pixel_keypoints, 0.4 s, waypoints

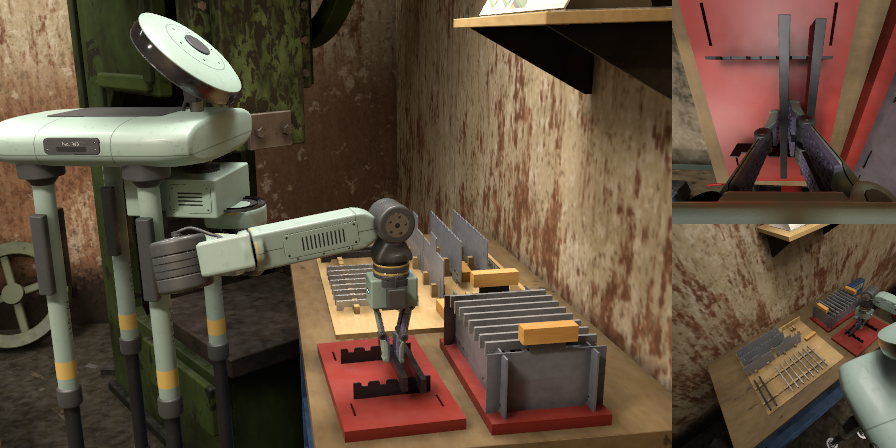R 102 231 1303, 3 97 26, 99 -6 14, 10. Base. Camera 630, -3 -97 -26

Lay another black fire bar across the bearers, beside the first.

R554600501550693502560692501 B500500500
